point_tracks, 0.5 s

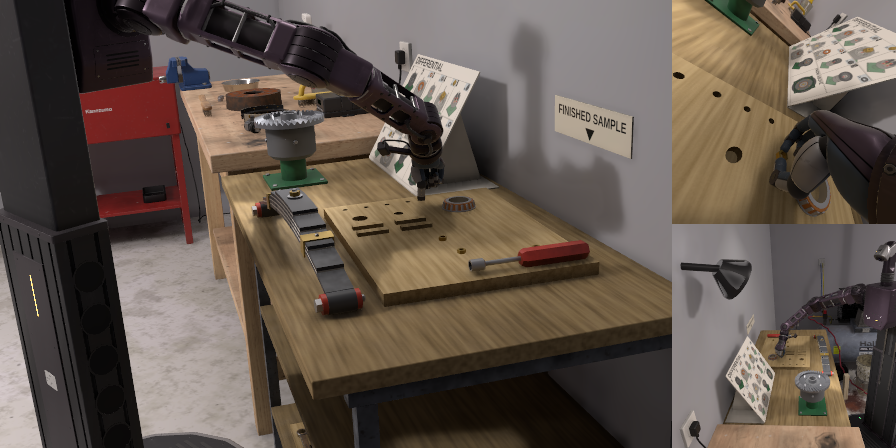R 174 -49 1655, 7 95 31, 14 -31 94, 3, tips 14 26 90, 16 48 92, 6 37 56, -8 33 51, -17 33 46. Base. Camera 514, -7 -95 -31
0: (418.8, 140.8, 1.618)
1: (420.8, 200.7, 1.644)
2: (421.2, 197.4, 1.666)
3: (0.014, 0.026, 0.090)
4: (0.016, 0.048, 0.092)
5: (0.006, 0.037, 0.056)
6: (-0.008, 0.033, 0.051)
7: (-0.017, 0.033, 0.046)
base: (0.000, 0.000, 0.000)

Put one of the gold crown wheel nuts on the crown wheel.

0: (400.8, 99.2, 1.632)
1: (404.0, 158.9, 1.659)
2: (402.8, 156.7, 1.678)
3: (0.015, 0.030, 0.088)
4: (0.017, 0.043, 0.089)
5: (0.006, 0.037, 0.053)
6: (-0.008, 0.034, 0.049)
7: (-0.018, 0.033, 0.044)
